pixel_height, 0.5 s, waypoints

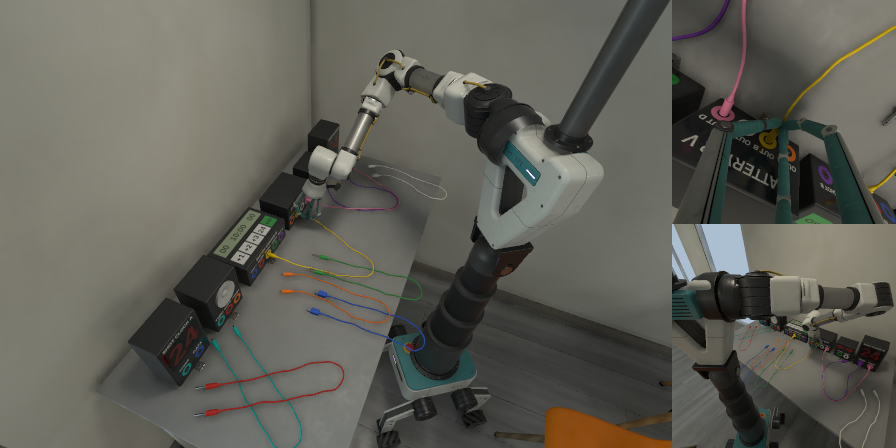R -72 990 965, -19 98 8, -31 2 -95, 0, tips 0 -11 198, 0 1 199, -5 2 195. Base. Camera 1029, 3 73 68, 100 -4 0

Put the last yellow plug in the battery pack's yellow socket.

R306216038501500500524t500492502i517509501m488507504 B500500500
